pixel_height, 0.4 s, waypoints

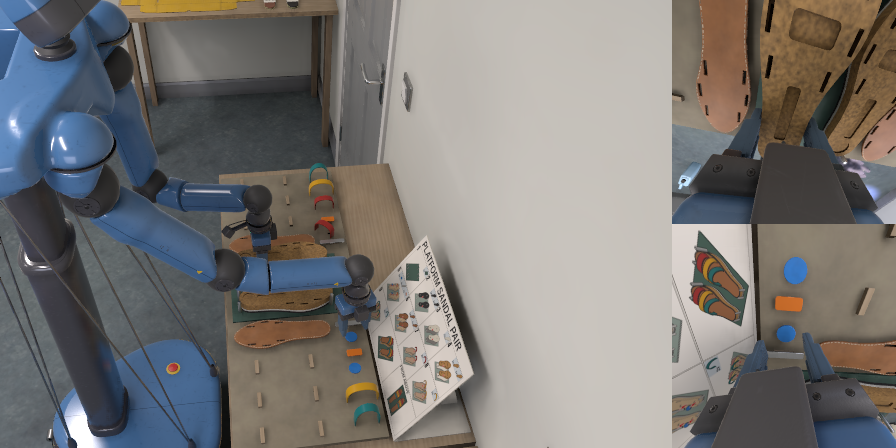R 101 1457 1090, 0 100 0, -92 0 -40, 52. L -158 1443 1315, -1 100 0, 21 0 -98, 60. Base. Camera 1526, 3 70 71, 100 -4 0

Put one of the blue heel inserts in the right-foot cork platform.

R351328060499500500500 L260258076500500499490 B500500500
